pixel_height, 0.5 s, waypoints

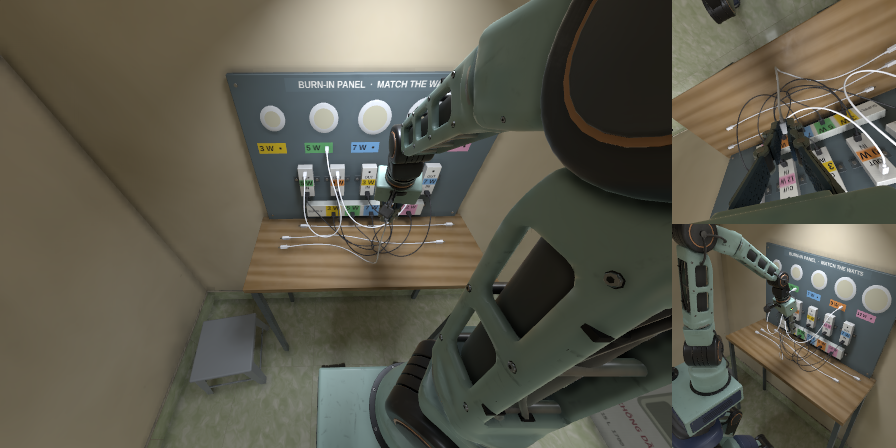R 147 451 463, 6 94 33, -99 0 17, 11. Base. Camera 683, 0 72 69, 100 0 0

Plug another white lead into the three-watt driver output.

R372181265504480500489 B500500500
